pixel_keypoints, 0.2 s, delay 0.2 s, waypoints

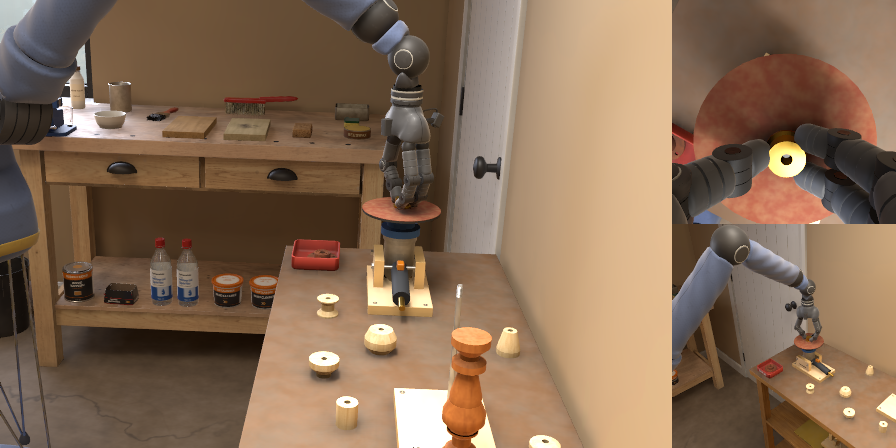R 128 -55 1576, -2 95 32, 46 29 -84, 16, tips 0 -20 176, 15 17 178, -15 19 178. Base. Camera 1504, 4 -95 -32

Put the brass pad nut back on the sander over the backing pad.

R569366500565454497566458503t500517493i500484493m500485494 B500500500
